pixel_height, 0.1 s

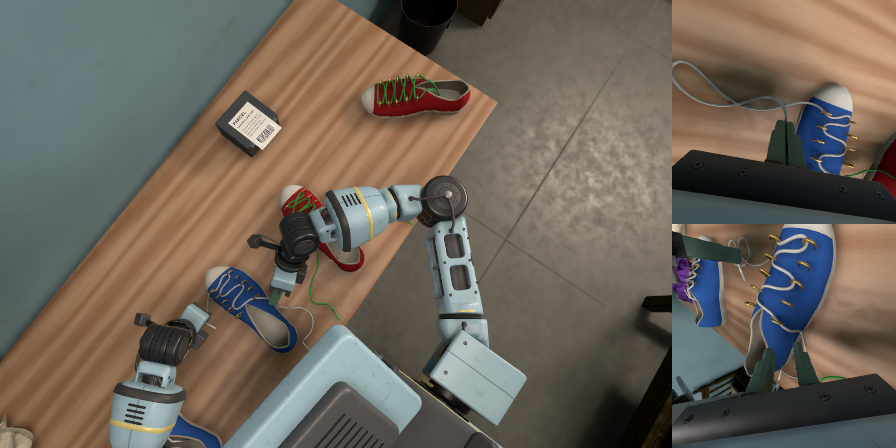R -130 1080 37, -31 77 -56, 9 61 79, 26. L -305 1096 -24, 4 98 19, 57 -18 80, 1. Base. Camera 1175, 1 98 19, 100 -1 0

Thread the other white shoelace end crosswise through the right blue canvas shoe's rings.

R266281092498488509500 L188303082506500500499 B500500500
